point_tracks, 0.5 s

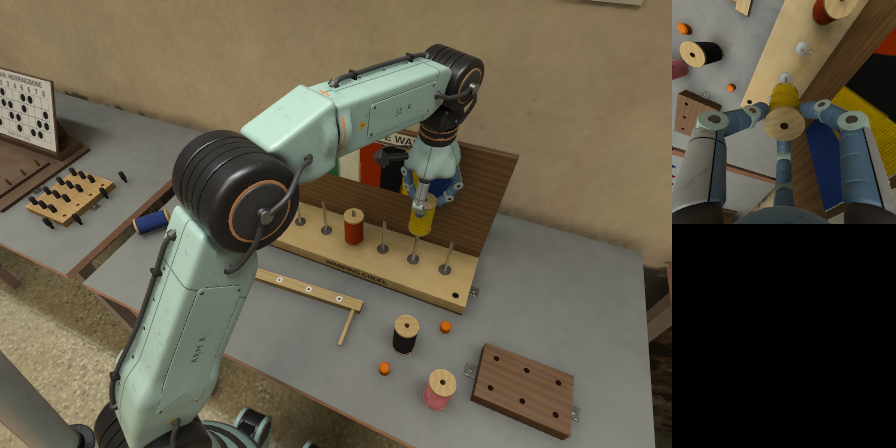R 170 -43 728, 4 66 75, 43 -69 59, 40, tips 0 -27 146, 24 14 146, -25 14 146. Base. Camera 753, -4 -66 -75
0: (433.0, 150.3, 0.638)
1: (418.9, 211.0, 0.710)
2: (428.0, 190.7, 0.745)
3: (0.000, -0.027, 0.146)
4: (0.024, 0.014, 0.146)
5: (-0.025, 0.014, 0.146)
base: (0.000, 0.000, 0.000)

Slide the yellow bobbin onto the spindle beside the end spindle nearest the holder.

0: (431.1, 155.7, 0.649)
1: (418.4, 212.4, 0.725)
2: (425.3, 197.1, 0.752)
3: (0.000, -0.017, 0.142)
4: (0.012, 0.007, 0.141)
5: (-0.011, 0.006, 0.140)
